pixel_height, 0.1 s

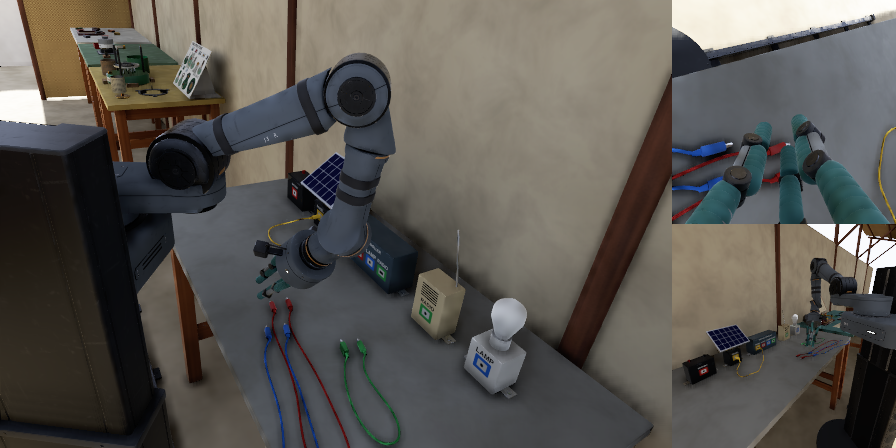R -110 594 781, -51 74 44, -59 -67 45, 24. Base. Camera 690, 3 48 88, 100 -7 0

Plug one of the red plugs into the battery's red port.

R274290079498519500500 B500500500
